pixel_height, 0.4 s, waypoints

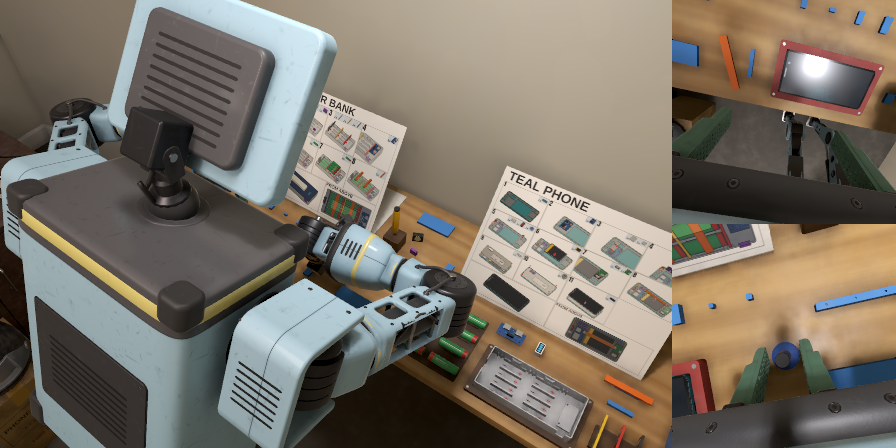R -13 1052 808, 25 91 34, 81 0 -58, 34. L -269 919 899, 0 100 0, 81 0 -59, 110. Base. Camera 1075, -1 75 67, 100 1 0

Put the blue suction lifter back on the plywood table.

R335265023500500500466 L223199156500500500500 B500500500
